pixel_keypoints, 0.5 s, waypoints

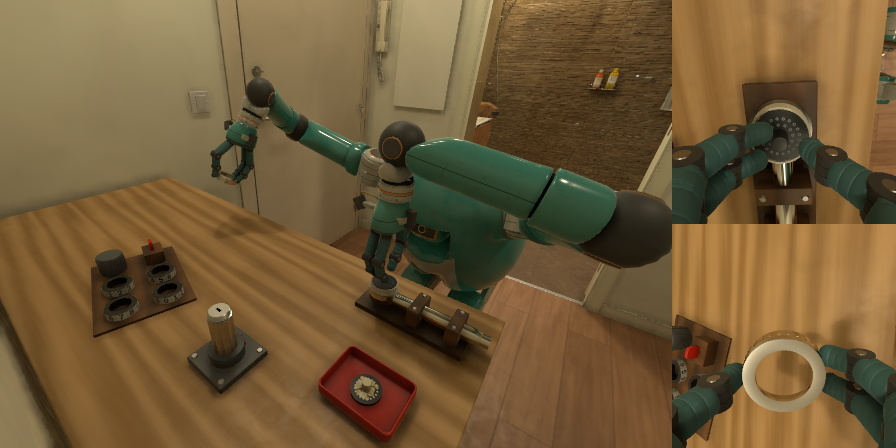R -301 -138 845, -46 86 24, 49 2 87, 52, tips 0 -36 145, 12 33 146, -12 33 146. L 96 85 585, -3 89 45, 69 -31 66, 20, tips 0 19 146, 12 -16 146, -12 -19 147. Base. Camera 430, 2 -89 -46

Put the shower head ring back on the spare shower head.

R408364500382422508399426493t500519496i500485497m500484497 L558457475557539481543554474t500502500i500497500m500500500 B500500500
